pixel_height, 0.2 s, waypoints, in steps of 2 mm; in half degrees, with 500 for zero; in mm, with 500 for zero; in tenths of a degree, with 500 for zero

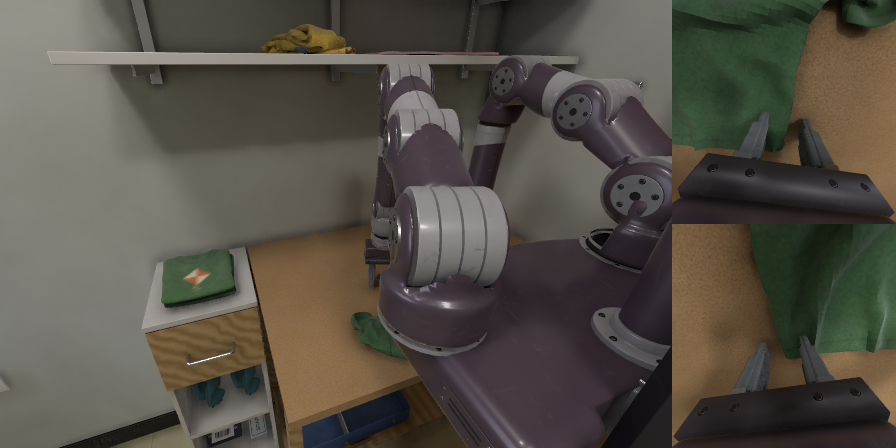R 355 522 730, 0 100 0, -98 0 -19, 42. L 122 526 677, 0 100 0, -100 0 2, 43. Base. Camera 1322, 0 46 89, 100 0 0

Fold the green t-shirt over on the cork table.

R459268400 L380281398 B500500500
